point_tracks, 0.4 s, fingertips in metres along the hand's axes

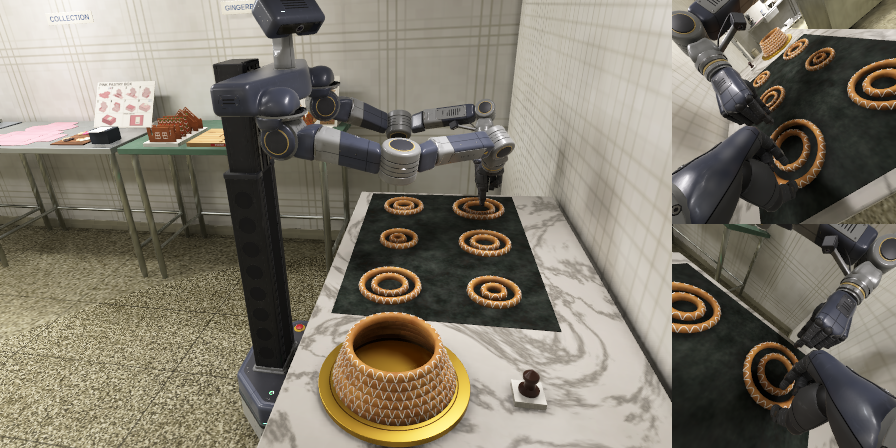R 443 -77 1367, 5 90 43, 21 -43 88, 12, tips 14 27 125, 15 66 126, 7 43 74, -10 40 66, -22 38 59. L 473 -141 1496, 5 90 43, 21 -43 88, 12, tips 15 -28 124, 15 -66 126, 6 -43 74, -10 -40 66, -21 -39 60. Base. Camera 617, -5 -90 -43
0: (484.1, 159.8, 1.316)
1: (480.9, 199.8, 1.353)
2: (480.1, 195.7, 1.382)
3 thumb: (0.014, 0.027, 0.125)
4 index: (0.015, 0.066, 0.126)
5 middle: (0.007, 0.043, 0.074)
6 ring: (-0.010, 0.040, 0.066)
7 little: (-0.022, 0.038, 0.059)
10: (480.1, 145.5, 1.444)
11: (476.6, 179.0, 1.510)
12: (477.3, 182.4, 1.482)
13 thumb: (0.015, -0.028, 0.124)
14 index: (0.015, -0.066, 0.126)
15 middle: (0.006, -0.043, 0.074)
16 ring: (-0.010, -0.040, 0.066)
17 little: (-0.021, -0.039, 0.060)
base: (0.000, 0.000, 0.000)

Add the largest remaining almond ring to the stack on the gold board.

0: (483.9, 159.4, 1.319)
1: (480.7, 199.3, 1.357)
2: (479.9, 195.2, 1.385)
3 thumb: (0.015, 0.027, 0.125)
4 index: (0.015, 0.066, 0.125)
7 little: (-0.021, 0.039, 0.059)
10: (480.0, 145.4, 1.448)
11: (476.5, 178.8, 1.514)
12: (477.2, 182.2, 1.485)
13 thumb: (0.015, -0.027, 0.124)
15 middle: (0.006, -0.044, 0.074)
17 little: (-0.021, -0.039, 0.059)
